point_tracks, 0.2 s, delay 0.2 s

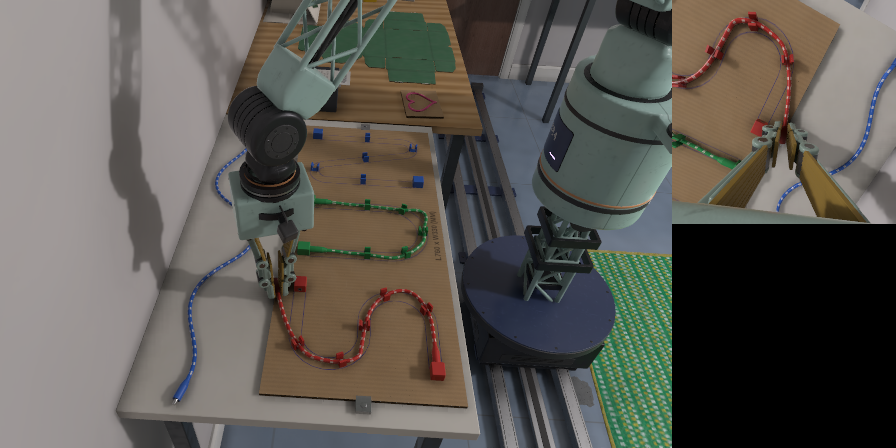R -109 108 936, -4 72 70, -96 16 -23, 11. Camera 757, 4 -72 -70
0: (272.7, 236.2, 0.853)
1: (283.7, 280.4, 0.940)
2: (267.1, 283.6, 0.933)

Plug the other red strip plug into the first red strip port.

0: (273.8, 240.9, 0.840)
1: (282.0, 286.2, 0.926)
2: (270.9, 287.8, 0.922)
